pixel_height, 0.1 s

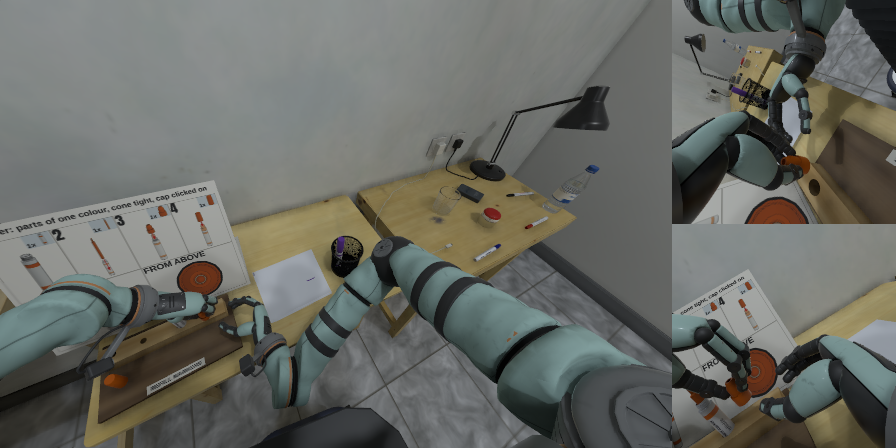R -201 524 187, -96 24 16, 16 0 99, 31, tips 13 17 105, 18 61 105, 3 61 105. L -250 500 179, -8 98 19, -92 0 -39, 9, tips 13 -28 105, 17 -51 105, 3 -49 106. Base. Camera 614, 6 74 67, 100 -7 0

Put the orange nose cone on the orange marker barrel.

R207319078500500500501t500500500i500500500m500500500 L183304156499493500491t500489497i500507498m500504498
